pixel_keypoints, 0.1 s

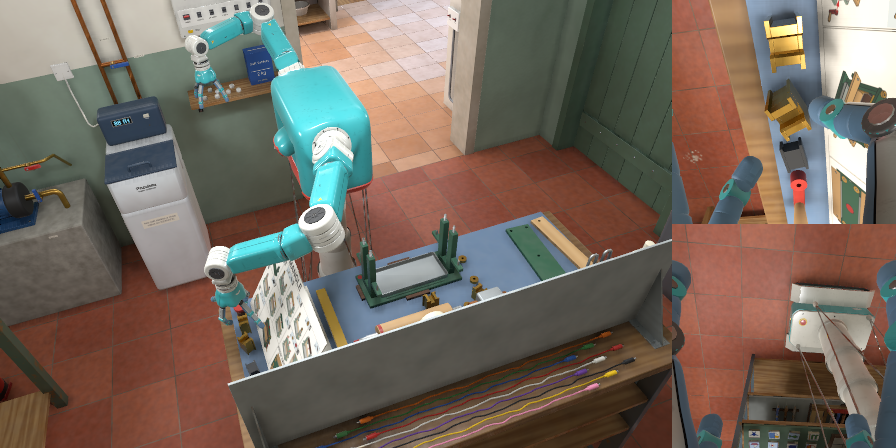R -503 -511 2048, 10 74 67, 92 19 -34, 126, tips 0 -73 123, 72 0 123, 0 72 123, -72 0 123. L -284 259 1460, 8 73 67, 56 -59 58, 44, tips 0 29 123, 93 0 111, 0 -29 123, -96 0 109. Base. Camera 1292, -8 -73 -67

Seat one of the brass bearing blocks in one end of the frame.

Ri500500500r500500500 L396611497413640495395661499t500500499i504500497m500500500r500500500 B500500500
